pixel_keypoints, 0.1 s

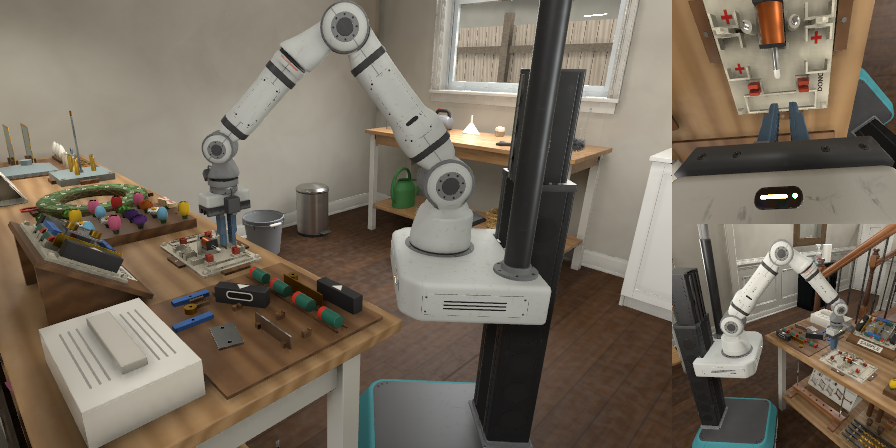R -262 37 1095, -1 94 33, 74 -22 63, 13. Base. Camera 459, 0 -94 -33

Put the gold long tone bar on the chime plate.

R406457459404533460416529461 B500500500
